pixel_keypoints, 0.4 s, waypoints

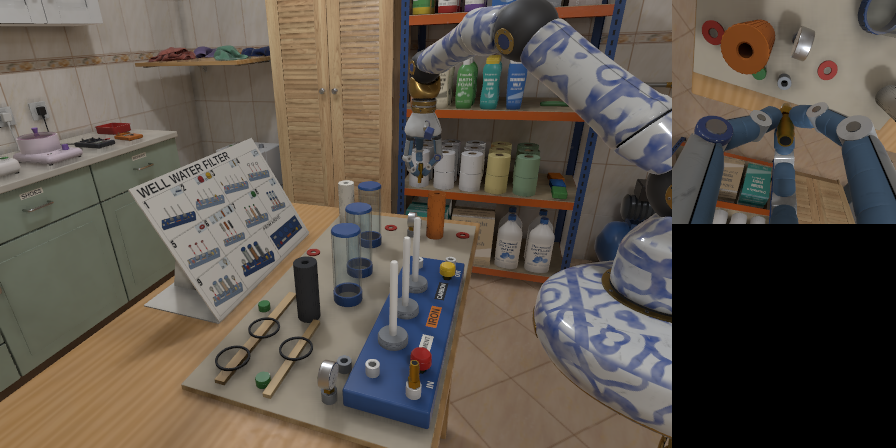R 219 -139 1092, 4 91 41, -85 -19 49, 7, tips 0 -11 146, 11 7 146, -9 5 145. Base. Camera 1308, -4 -91 -41

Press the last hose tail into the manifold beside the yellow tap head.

R594342422595417426588416424t500518489i478487484m521487484 B500500500
